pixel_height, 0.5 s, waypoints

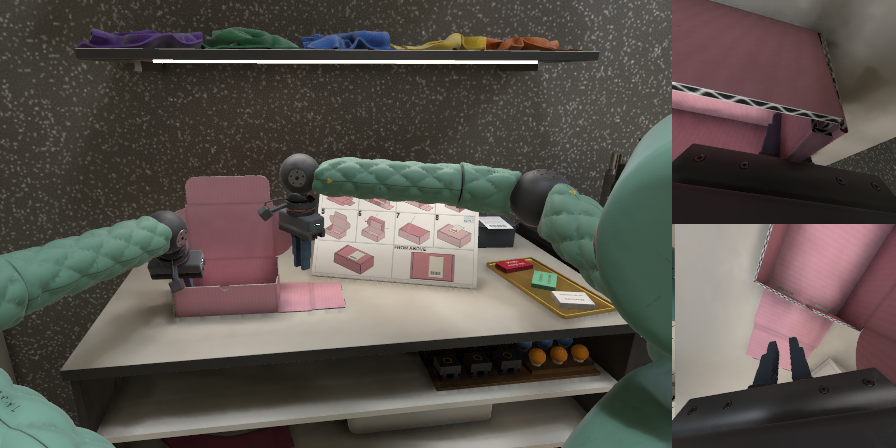R -79 411 942, -1 100 0, -67 0 74, 16. L -360 483 955, -5 87 49, -100 -1 -9, 10. Base. Camera 505, 0 32 95, 100 0 0

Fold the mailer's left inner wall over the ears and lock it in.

R341277047500410500484 L185289016505501500490
